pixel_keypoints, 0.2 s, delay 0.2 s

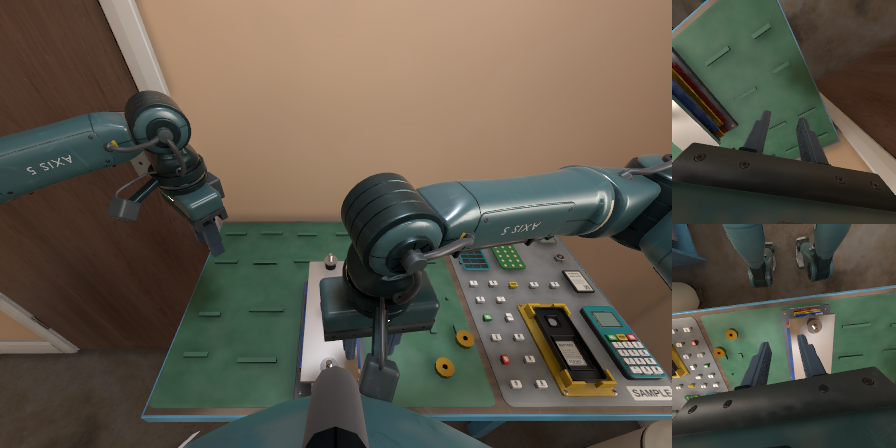R 41 152 362, 0 73 68, -99 8 -8, 37. L -216 30 492, 0 73 68, -74 -46 49, 37. Base. Head 0 43. Camera 504, 0 -73 -68

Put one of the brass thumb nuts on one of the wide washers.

R602623654599683628562699614 L348438500 B500500500
